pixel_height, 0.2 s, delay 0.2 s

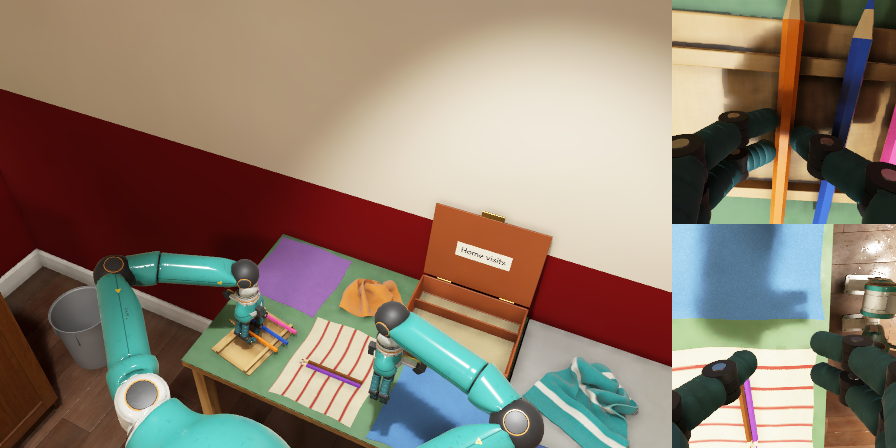R 118 1178 774, 0 100 0, -43 0 -90, 34, tips 0 -26 145, 12 25 147, -12 25 147. L -218 1307 1022, 0 100 1, 58 -1 81, 7, tips 0 12 145, 12 -12 147, -12 -12 146. Base. Camera 1336, 0 66 75, 100 0 0

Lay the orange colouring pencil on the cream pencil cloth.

R385385159500500500501t500500500i500500500m500500500 L252331037500500500493t500492496i500507497m500507498
